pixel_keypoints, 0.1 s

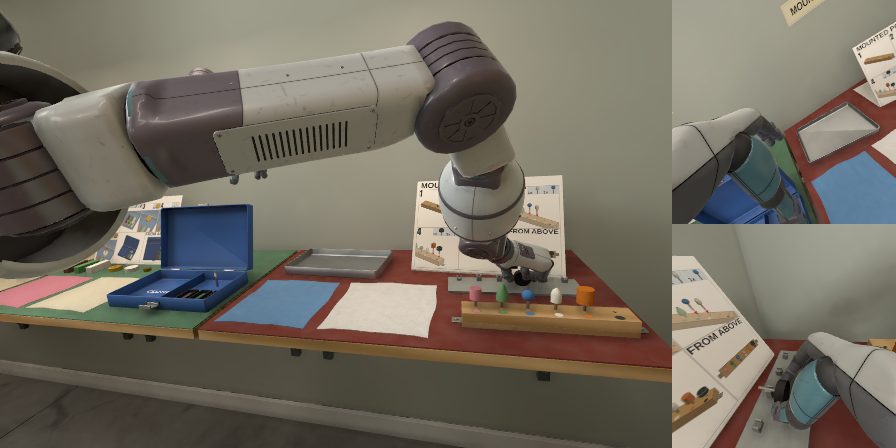R 486 138 939, 25 60 76, 96 -3 -29, 19, tips 22 30 153, 23 85 155, 9 54 89. L -247 -137 1022, 10 97 21, -32 23 -92, 119, tips 22 14 152, 30 -130 154, 6 -130 154. Base. Camera 412, -9 -97 -21

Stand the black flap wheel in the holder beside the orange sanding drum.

R692533498679571495690572500t501514497i502485497m500500496 L406362500 B500500500
